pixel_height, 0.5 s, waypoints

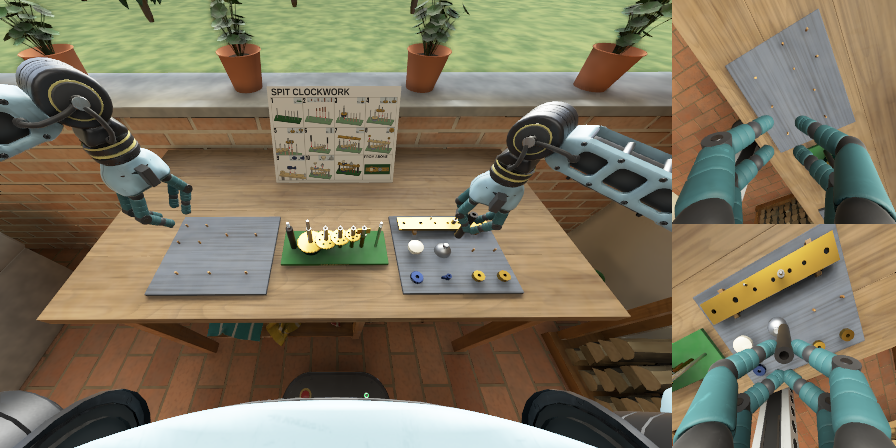R 307 399 315, 1 100 0, 91 0 -42, 11, tips 19 -13 131, 19 14 131, -19 5 130, -19 -5 130. L -333 341 296, 0 100 0, 46 0 89, 21, tips 19 19 131, 19 -18 131, -19 -19 131, -19 18 131. Base. Head 0 52. Camera 551, 0 79 61, 100 0 0

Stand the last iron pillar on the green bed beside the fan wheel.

R417206199499403501489t500510496i500483493m500486493r500514493 L169211211500500500501t500501500i500500500m500500500r500500500 B500500500
